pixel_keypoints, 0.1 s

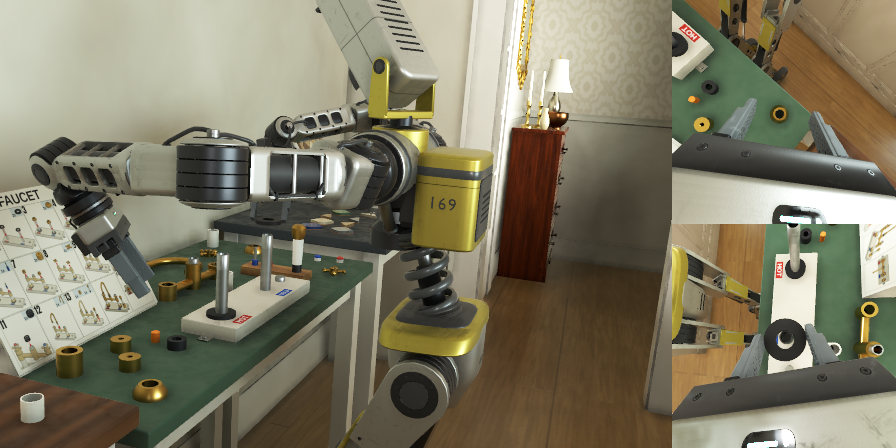R -147 -18 1556, -10 92 -38, -99 -8 8, 57. L -292 85 1076, 50 82 27, 18 21 -96, 74. Base. Camera 502, 6 -98 -20

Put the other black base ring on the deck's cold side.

R440414496448489497417486496 L260484500 B500500500
